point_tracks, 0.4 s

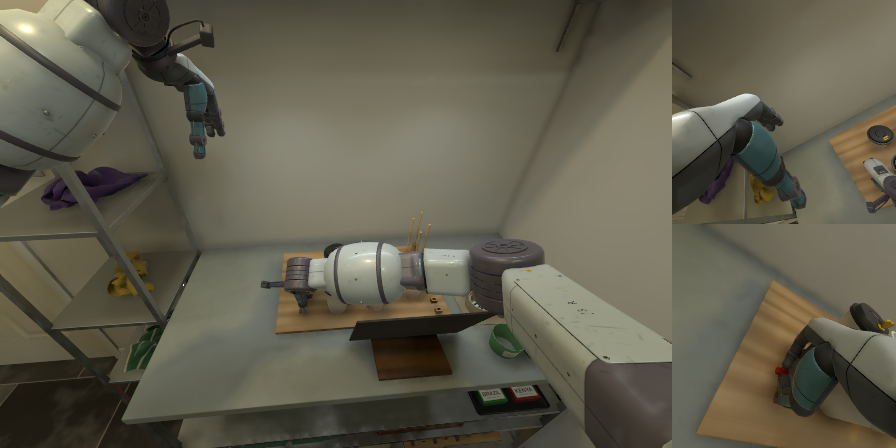R -100 267 886, 0 87 50, 8 -49 87, 5, tips 25 39 134, 27 73 136, 8 56 81. L -277 -185 577, 0 81 58, 12 58 -81, 119, tips 22 14 152, 30 -130 154, 6 -130 154. Base. Camera 748, 0 -81 -58
0: (302.9, 275.2, 0.827)
1: (304.5, 305.8, 0.876)
2: (305.8, 300.2, 0.897)
3: (0.025, 0.039, 0.134)
4: (0.027, 0.073, 0.136)
5: (0.008, 0.056, 0.081)
10: (190.2, 74.9, 0.507)
11: (198.1, 149.1, 0.521)
12: (215.4, 128.4, 0.633)
13: (0.022, 0.014, 0.152)
14: (0.030, -0.130, 0.154)
15: (0.006, -0.130, 0.154)
base: (0.000, 0.000, 0.000)

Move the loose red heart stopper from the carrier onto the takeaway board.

0: (302.9, 274.7, 0.826)
1: (304.4, 305.9, 0.873)
2: (305.9, 299.4, 0.898)
3: (0.025, 0.037, 0.134)
4: (0.027, 0.075, 0.136)
5: (0.008, 0.056, 0.080)
10: (190.2, 74.7, 0.507)
11: (198.0, 148.9, 0.521)
12: (215.4, 128.3, 0.633)
